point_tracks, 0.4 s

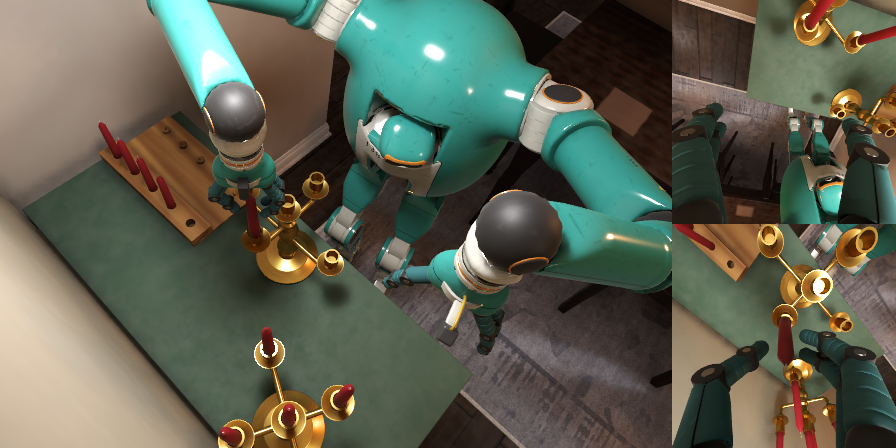R -144 -30 753, -9 45 89, 99 -3 12, 33, tips 0 -26 145, 12 25 146, -12 24 146. L 139 116 605, -10 47 88, -85 -50 17, 126, tips 0 75 145, 12 -74 147, -12 -74 147. Base. Camera 1014, 10 -47 -88
0: (242.7, 164.6, 0.646)
1: (232.9, 205.3, 0.749)
2: (265.0, 204.4, 0.756)
3: (0.000, -0.026, 0.145)
4: (0.012, 0.025, 0.146)
5: (-0.012, 0.024, 0.146)
10: (470.0, 276.9, 0.499)
11: (390.8, 280.8, 0.617)
12: (486.9, 338.7, 0.592)
13: (0.000, 0.075, 0.145)
14: (0.012, -0.074, 0.147)
15: (-0.012, -0.074, 0.147)
base: (0.000, 0.000, 0.000)

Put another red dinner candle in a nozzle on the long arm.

0: (235.3, 140.3, 0.602)
1: (225.9, 187.4, 0.705)
2: (260.2, 186.3, 0.712)
3: (0.000, -0.025, 0.145)
10: (470.2, 276.6, 0.499)
11: (390.9, 280.6, 0.617)
12: (487.0, 338.5, 0.592)
